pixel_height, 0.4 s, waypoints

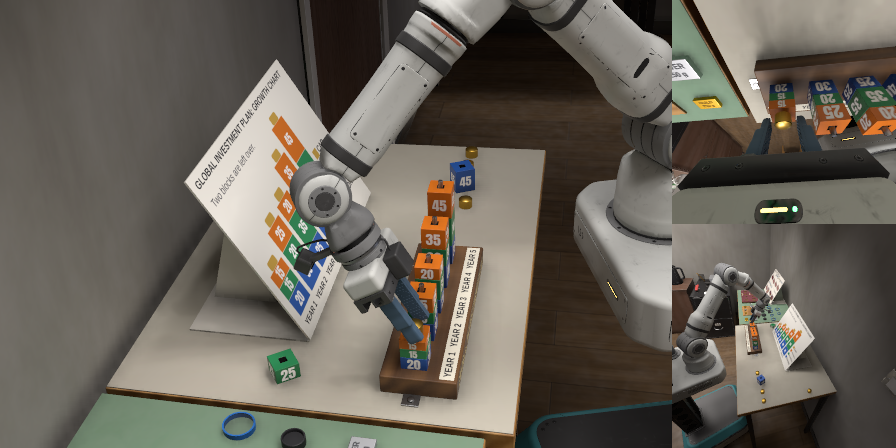R 41 764 935, 49 86 -12, 24 0 97, 36. Base. Camera 861, -5 54 84, 100 8 0

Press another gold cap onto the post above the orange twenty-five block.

R414290143500499500500 B500500500
